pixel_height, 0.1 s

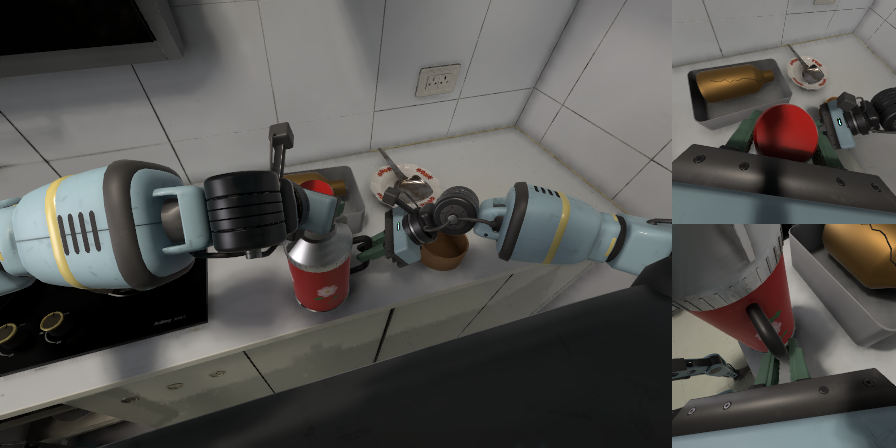R 59 509 360, -71 70 7, 10 0 99, 14. L -29 341 342, 28 65 71, 93 -1 -36, 62. Base. Head -16 49. Camera 611, 0 76 65, 100 0 0

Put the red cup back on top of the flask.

R363251102501500500487 L318202265493500503490 B500500500
